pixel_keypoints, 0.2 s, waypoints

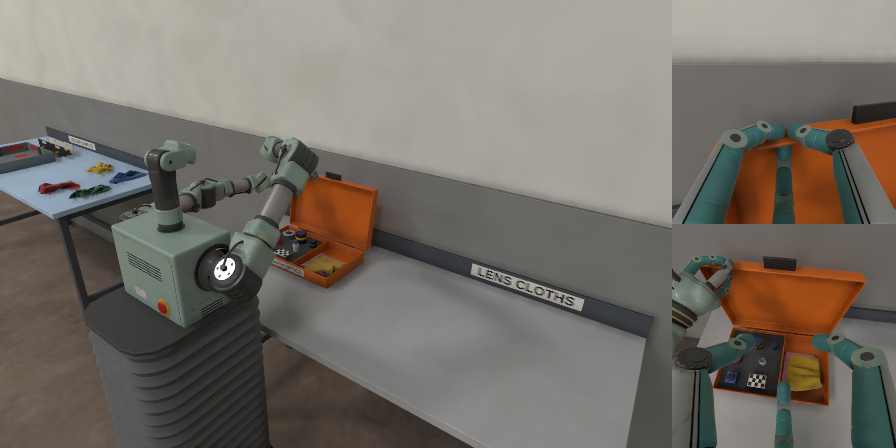R -122 -164 1700, 35 36 87, 59 64 -50, 73, tips 0 -45 146, 39 22 147, -38 22 146. L -127 -227 2000, 79 -23 57, 55 -16 -82, 6, tips 0 13 145, 9 -3 144, -9 -6 144. Base. Camera 966, 1 -90 -43

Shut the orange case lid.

R453412500459422502475446498t500500500i500500500m500500500 L445430494469422497467424491t500496498i494501497m507504496 B500500500
